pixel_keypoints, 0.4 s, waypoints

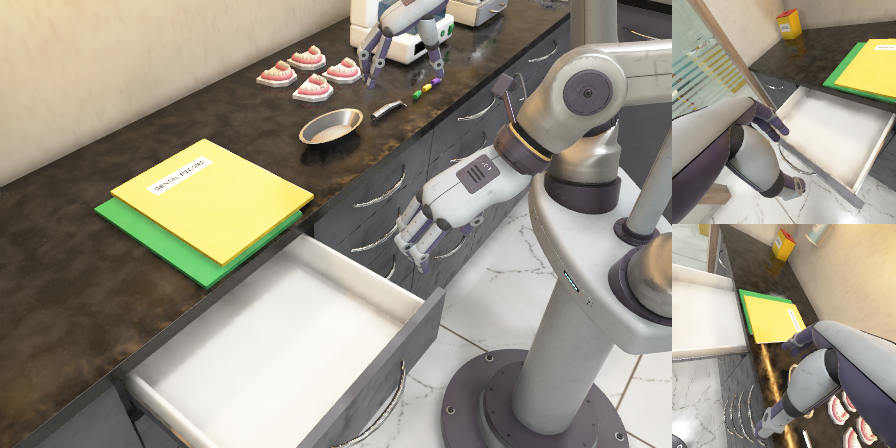R 119 -261 974, 5 74 67, -99 12 -7, 106, tips 16 -12 136, 28 115 137, 6 116 138, -18 116 134. L 134 16 721, -3 60 80, 91 -32 27, 68, tips 17 -9 137, 26 -93 138, 6 -93 138, -16 -93 134. Camera 1592, 0 -75 -66

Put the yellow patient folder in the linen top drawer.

R554201504591296495520306511 L589454518591494533546539533t500495500i500504500m500505500r500505500
